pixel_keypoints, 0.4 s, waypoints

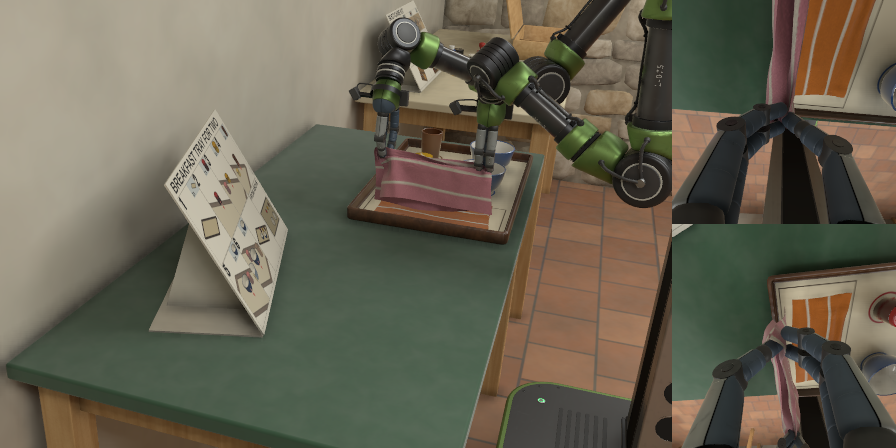R 104 -162 1660, -3 91 41, 32 -38 87, 0, tips 0 -8 146, 12 5 147, -12 5 147. L 311 -126 1598, -3 91 41, 32 -38 87, 0, tips 0 7 146, 12 -5 146, -12 -5 147. Base. Camera 696, 4 -91 -41

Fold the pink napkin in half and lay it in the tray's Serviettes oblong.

R550323515545404515549400515t500514493i500489495m500488495 L652343513647423512644428512t500487494i500509496m500509496 B500500500
